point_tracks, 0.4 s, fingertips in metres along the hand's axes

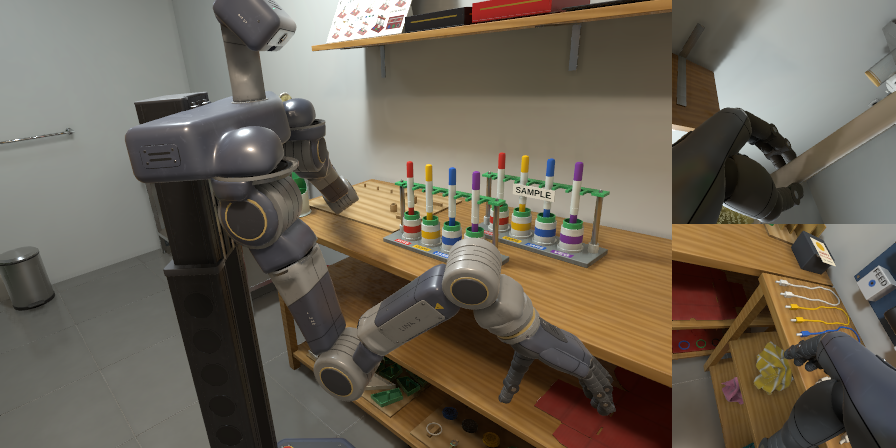R 301 241 616, 9 93 36, 99 -6 -10, 96, tips 15 -12 123, 21 106 124, 4 106 125, -13 107 122, -28 104 102. L -192 -393 1699, -74 -33 59, -68 37 -64, 21, tips 16 -28 124, 23 -64 126, 7 -64 126, -10 -43 56, -22 -42 51. Base. Camera 602, -9 -93 -36
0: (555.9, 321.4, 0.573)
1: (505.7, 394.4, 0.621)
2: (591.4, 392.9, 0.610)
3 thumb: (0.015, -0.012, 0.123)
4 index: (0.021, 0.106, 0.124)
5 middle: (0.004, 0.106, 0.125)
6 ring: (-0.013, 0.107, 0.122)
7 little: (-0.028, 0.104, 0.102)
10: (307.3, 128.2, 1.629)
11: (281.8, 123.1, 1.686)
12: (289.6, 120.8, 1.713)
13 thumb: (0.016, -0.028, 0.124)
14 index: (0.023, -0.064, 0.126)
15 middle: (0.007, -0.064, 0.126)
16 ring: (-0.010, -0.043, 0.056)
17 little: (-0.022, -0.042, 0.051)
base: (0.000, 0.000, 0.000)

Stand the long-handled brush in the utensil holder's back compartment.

0: (555.8, 321.3, 0.572)
1: (505.5, 394.3, 0.621)
2: (591.3, 392.8, 0.610)
10: (307.6, 131.2, 1.633)
11: (283.6, 125.6, 1.695)
12: (288.6, 124.1, 1.712)
13 thumb: (0.016, -0.046, 0.119)
14 index: (0.022, -0.055, 0.123)
15 middle: (0.006, -0.055, 0.123)
16 ring: (-0.011, -0.043, 0.056)
